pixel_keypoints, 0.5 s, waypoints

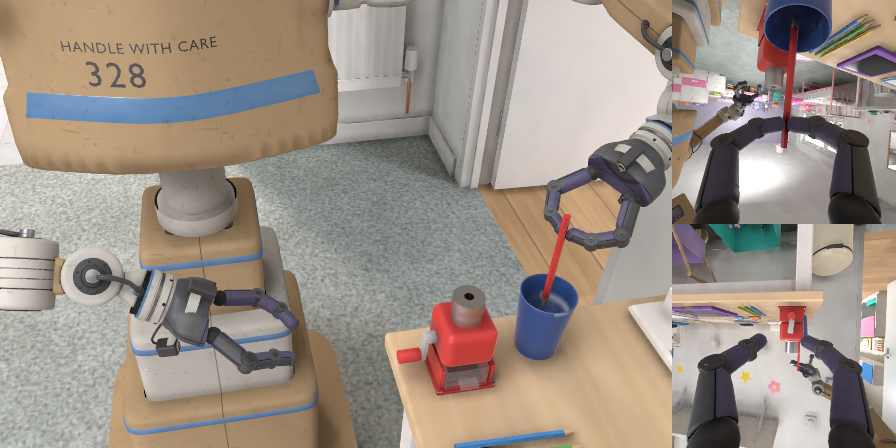R -62 139 845, 90 34 29, -1 -64 77, 40, tips 0 -29 146, 0 28 147. L 270 13 837, -75 66 -9, 60 60 -53, 2, tips 0 12 129, 0 -7 132. Camera 737, 0 -77 -63

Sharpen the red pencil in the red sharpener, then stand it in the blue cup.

R355624500447699498450639502t500500500i500500500 L766478525705588541695574538t500493497i500511492
